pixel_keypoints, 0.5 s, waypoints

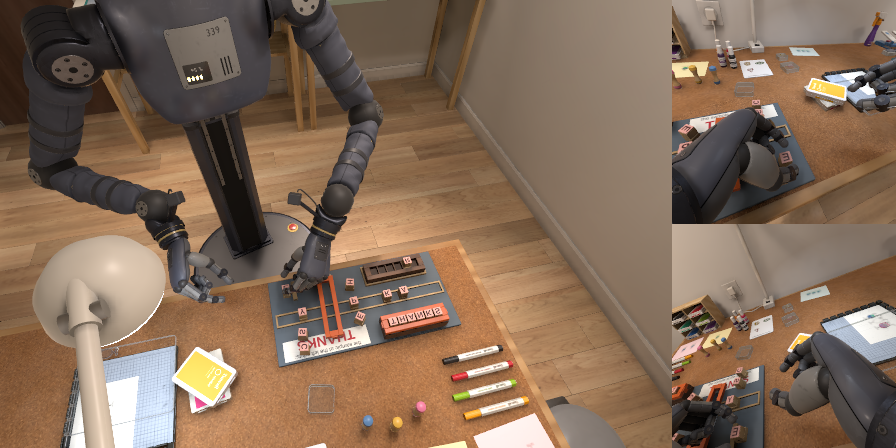R -234 135 761, 80 49 35, -21 77 -60, 15, tips 15 26 124, 15 67 125, 6 43 74, -10 40 66, -21 39 60. L -115 132 848, -64 55 53, -17 -78 60, 15, tips 15 -26 125, 16 -68 125, 7 -43 74, -10 -40 66, -22 -39 59. Base. Camera 811, 0 -61 -79

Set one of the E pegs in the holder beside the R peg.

R332556500389587498385605503t500500500i500500500m500500500r500500500l500501499 L482556514451586510451602516t500498500i500502500m500500500r500500499l500500500 B500500500
